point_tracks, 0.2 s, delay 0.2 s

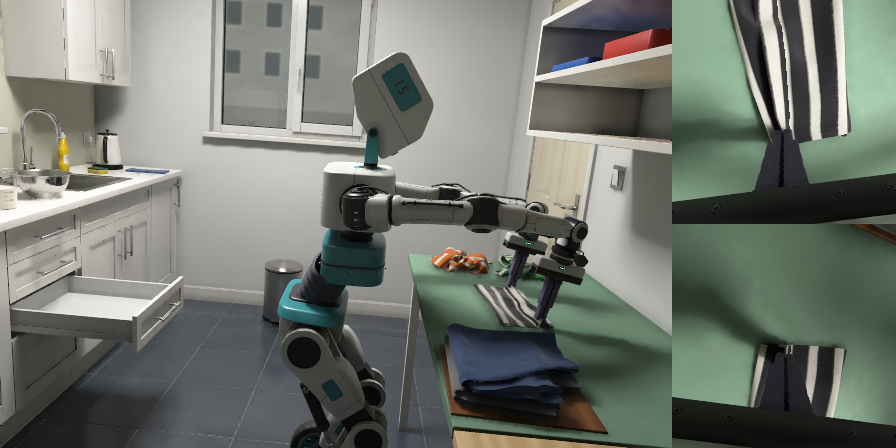R 578 259 1514, -26 94 20, -96 -26 -2, 2. L 590 202 1804, -26 94 20, -96 -26 -1, 2. Base. Camera 1353, 7 -98 -20
0: (554.2, 275.5, 1.489)
1: (543.3, 315.8, 1.514)
2: (535.7, 313.7, 1.513)
10: (522.0, 249.7, 1.780)
11: (507.0, 282.1, 1.804)
12: (513.4, 283.9, 1.804)
base: (0.000, 0.000, 0.000)

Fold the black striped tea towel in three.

0: (554.1, 273.5, 1.489)
1: (548.7, 314.8, 1.514)
2: (535.1, 312.0, 1.513)
10: (522.2, 248.2, 1.779)
11: (506.4, 280.6, 1.803)
12: (518.1, 283.2, 1.804)
